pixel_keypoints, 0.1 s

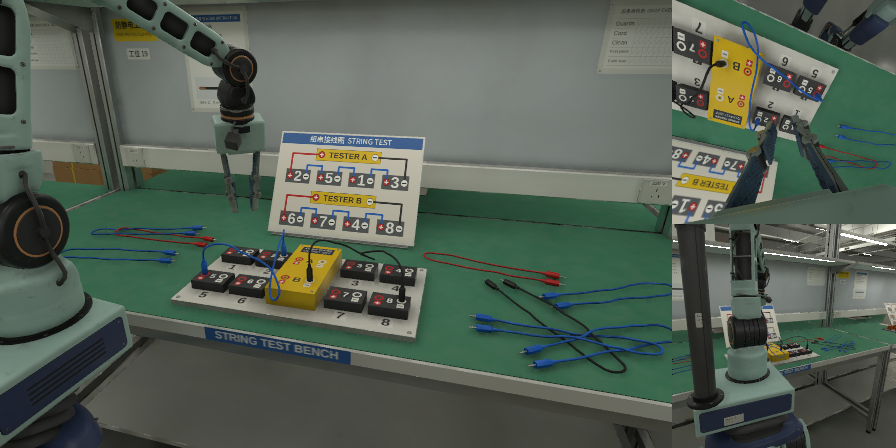R -198 -50 935, -5 85 52, -94 14 -30, 28. Base. Camera 1357, -1 -93 -37

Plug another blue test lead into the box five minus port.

R378377548395455530373460524 B500500500
